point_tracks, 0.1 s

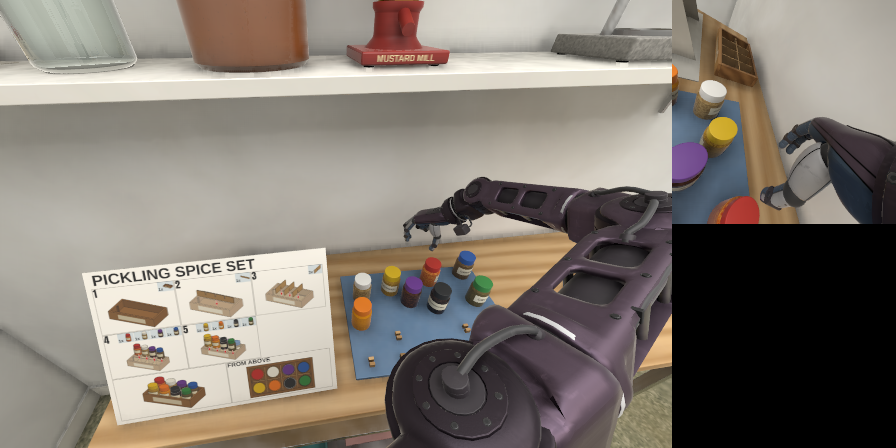R 222 47 682, -1 78 63, -78 -39 48, 52, tips 13 7 104, 20 71 105, 5 72 105, -8 34 55, -18 33 50. Base. Head -50 38. Camera 604, 0 -78 -62
0: (429.5, 203.3, 0.607)
1: (431.9, 246.6, 0.665)
2: (406.3, 235.0, 0.699)
3: (0.013, 0.007, 0.104)
4: (0.020, 0.071, 0.105)
5: (0.005, 0.072, 0.105)
6: (-0.008, 0.034, 0.055)
7: (-0.018, 0.033, 0.050)
base: (0.000, 0.000, 0.000)
head: (-0.871, 0.668)

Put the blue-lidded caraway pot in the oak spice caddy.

0: (452.6, 203.0, 0.607)
1: (452.7, 247.0, 0.662)
2: (427.2, 234.1, 0.702)
7: (-0.017, 0.033, 0.050)
